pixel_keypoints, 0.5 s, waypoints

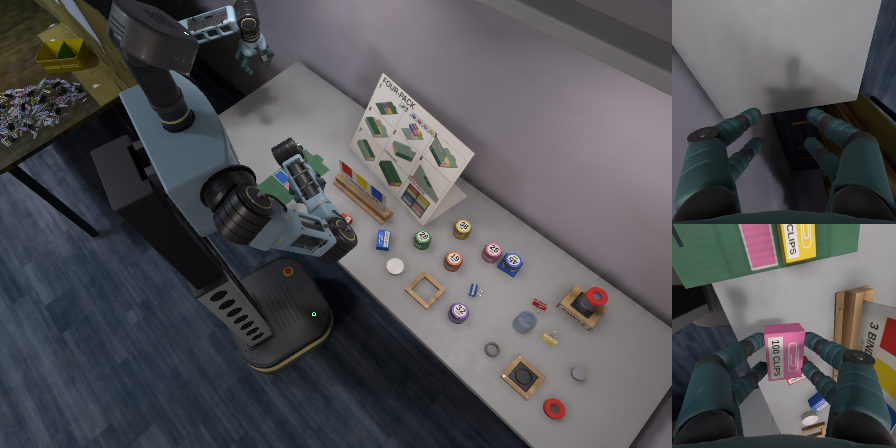R -82 -100 1361, 25 44 86, 82 -57 6, 35, tips 19 -25 130, 19 26 131, -19 27 131, -19 -25 131. L -273 -548 1434, -6 28 96, -85 49 -20, 47, tips 19 32 131, 19 -32 131, -19 -32 131, -19 32 131. Base. Camera 1233, -8 -48 -87

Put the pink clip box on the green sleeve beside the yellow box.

R437406557446440553455428555t500509498i500486496m500486497r500512496 L415223500410267499429253501t500500500i500500500m500500500r500500500 B500500500
